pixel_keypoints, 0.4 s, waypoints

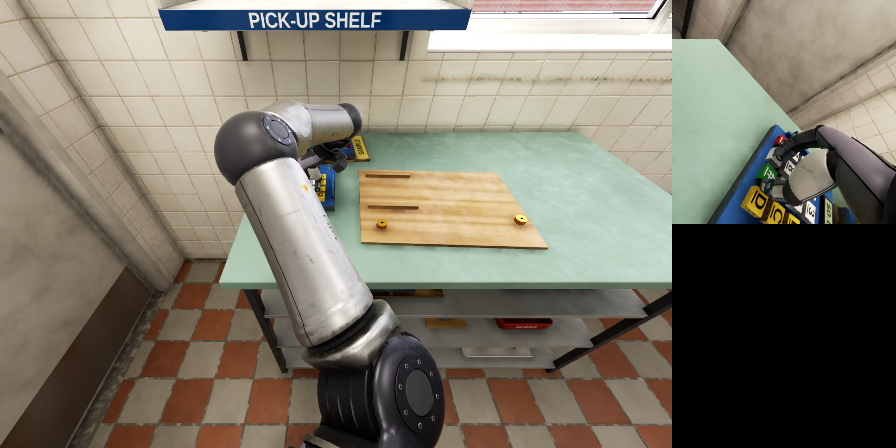R -74 -83 664, 3 71 70, -99 -7 10, 32, tips 13 17 105, 20 61 106, 6 63 106, -9 34 55. Base. Head -67 45. Camera 458, 0 -71 -70

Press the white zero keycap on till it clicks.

R462376482480446478457442487t500500500i500503500m500502501r500500500 B500500500 E502500
